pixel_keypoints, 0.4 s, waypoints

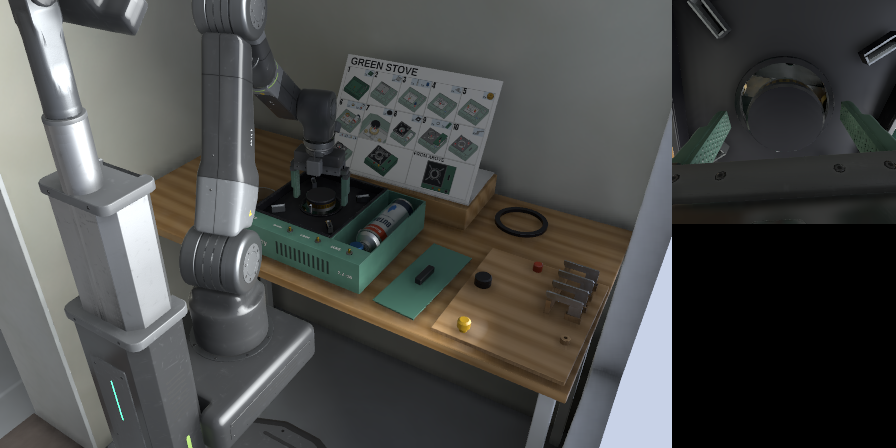R -37 -67 1444, 0 84 55, 95 17 -27, 110. Base. Camera 829, -1 -84 -55

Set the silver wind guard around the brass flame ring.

R454357504438421500473429508
